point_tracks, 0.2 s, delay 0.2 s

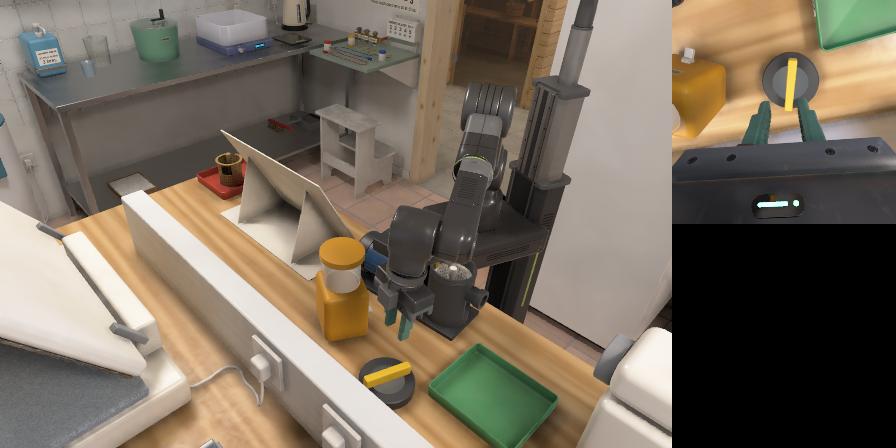R 115 192 946, -4 80 60, 52 53 -67, 31. Base. Camera 854, 0 -82 -57
0: (404.0, 278.2, 0.875)
1: (388.1, 316.5, 0.963)
2: (404.5, 334.4, 0.929)
base: (0.000, 0.000, 0.000)

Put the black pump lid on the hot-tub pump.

0: (392.9, 311.0, 0.906)
1: (382.5, 346.4, 0.994)
2: (395.0, 365.4, 0.956)
